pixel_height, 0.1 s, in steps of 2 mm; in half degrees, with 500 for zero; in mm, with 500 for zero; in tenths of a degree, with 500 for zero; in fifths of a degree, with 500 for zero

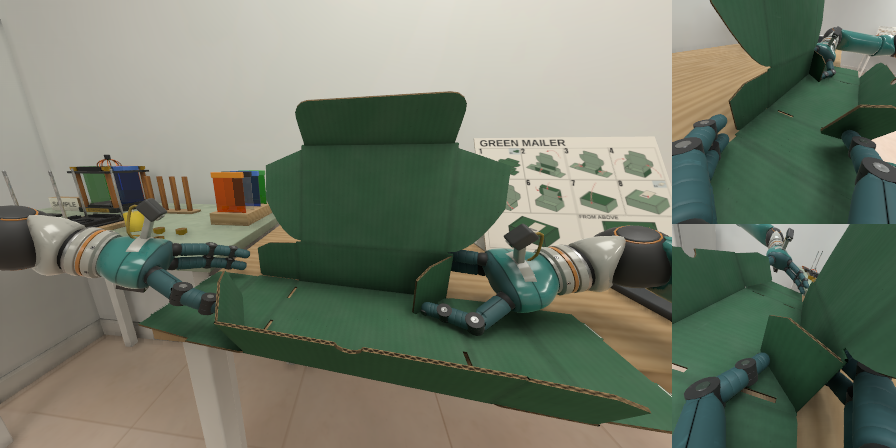R 131 184 285, -93 32 17, 4 -38 92, 42, tips 0 -24 143, 12 39 147, -12 31 146. L -154 166 299, 91 35 24, 26 -2 -97, 126, tips 0 73 145, 12 -70 147, -12 -70 147. Base. Head 7 16. Camera 986, 0 27 96, 100 0 0

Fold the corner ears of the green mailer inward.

R425302392501500497504t500492502i500492500m500499500 L247268411497507500497t500496501i500501500m500501500 E499499
